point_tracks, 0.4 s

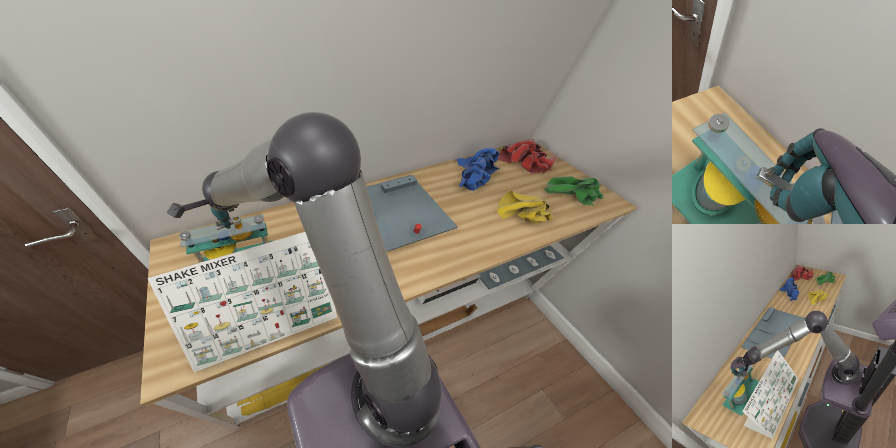R -316 -6 786, -3 65 76, -52 -66 55, 10, tips 15 34 124, 24 59 126, 6 60 125, -11 43 56, -22 42 51. Base. Camera 833, 0 -66 -75
0: (212.0, 189.6, 0.695)
1: (226.4, 224.3, 0.777)
2: (223.2, 217.3, 0.794)
3: (0.015, 0.034, 0.124)
4: (0.024, 0.059, 0.126)
5: (0.006, 0.060, 0.125)
6: (-0.011, 0.043, 0.056)
7: (-0.022, 0.042, 0.051)
base: (0.000, 0.000, 0.000)

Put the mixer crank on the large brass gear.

0: (214.1, 184.9, 0.681)
1: (230.2, 223.9, 0.756)
2: (223.9, 210.7, 0.788)
3: (0.015, 0.019, 0.124)
4: (0.024, 0.073, 0.126)
5: (0.006, 0.073, 0.125)
6: (-0.011, 0.042, 0.059)
7: (-0.022, 0.040, 0.054)
